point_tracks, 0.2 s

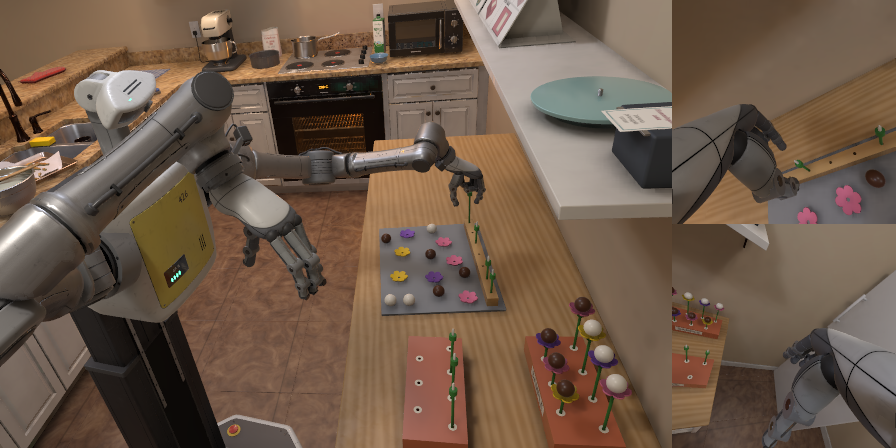R -77 63 723, 11 84 53, 80 24 -55, 104, tips 9 -10 133, 25 112 135, 7 113 135, -11 113 131. L 387 -68 1487, 10 85 52, -99 15 -6, 28, tips 14 -20 134, 16 -81 135, 7 -47 80, -11 -44 71. Base. Camera 1776, -11 -84 -53
0: (266.4, 194.2, 0.660)
1: (250.9, 255.2, 0.757)
2: (315.0, 279.8, 0.689)
3: (0.009, -0.010, 0.133)
4: (0.025, 0.112, 0.135)
5: (0.007, 0.113, 0.135)
6: (-0.011, 0.113, 0.131)
10: (467.4, 163.1, 1.424)
11: (457.9, 201.1, 1.485)
12: (473.6, 198.8, 1.488)
13: (0.014, -0.020, 0.134)
14: (0.016, -0.081, 0.135)
15: (0.007, -0.047, 0.080)
16: (-0.011, -0.044, 0.071)
base: (0.000, 0.000, 0.000)

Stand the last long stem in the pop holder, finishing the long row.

0: (266.4, 194.1, 0.660)
1: (250.8, 255.1, 0.757)
2: (314.9, 279.7, 0.690)
10: (468.6, 155.5, 1.468)
11: (459.8, 192.9, 1.529)
12: (474.6, 190.1, 1.533)
16: (-0.011, -0.044, 0.070)
